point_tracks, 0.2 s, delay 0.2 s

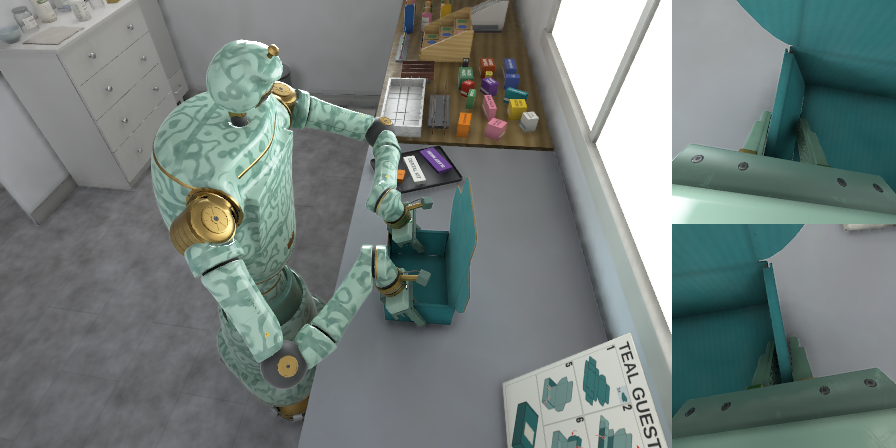R 205 228 1018, 58 68 45, -13 62 -78, 17. L 239 51 1171, 57 52 63, -13 82 -56, 35. Base. Camera 927, -7 -70 -72
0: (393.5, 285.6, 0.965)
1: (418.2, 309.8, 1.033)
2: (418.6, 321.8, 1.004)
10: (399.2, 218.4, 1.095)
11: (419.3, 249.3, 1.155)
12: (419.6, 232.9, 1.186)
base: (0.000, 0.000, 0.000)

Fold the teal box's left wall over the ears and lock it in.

0: (393.0, 286.7, 0.968)
1: (418.5, 311.6, 1.033)
2: (418.8, 322.6, 1.006)
10: (398.4, 218.2, 1.106)
11: (420.0, 244.7, 1.171)
12: (420.1, 234.5, 1.189)
